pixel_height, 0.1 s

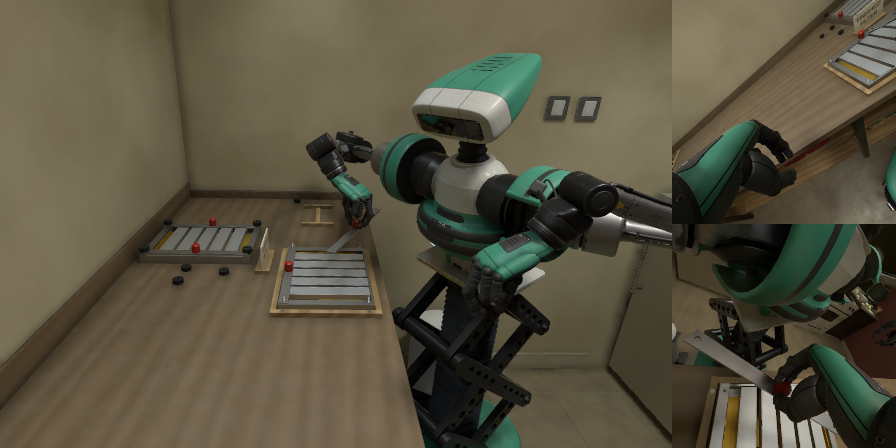R 67 435 1080, 0 100 1, 88 0 -47, 13, tips 13 31 124, 24 57 125, 6 61 126, -10 43 56, -22 42 51. L 258 378 592, 1 100 0, 100 -1 5, 16, tips 15 -31 125, 23 -61 126, 7 -62 126, -10 -40 66, -21 -39 59. Base. Camera 573, 1 38 93, 100 -3 0

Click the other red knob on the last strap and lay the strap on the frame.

R361234120499463501487t501517494i499494498m500489495r500500500l500500500 L489305194500500500501t500500500m500500500r500500500l500500499 B500500500
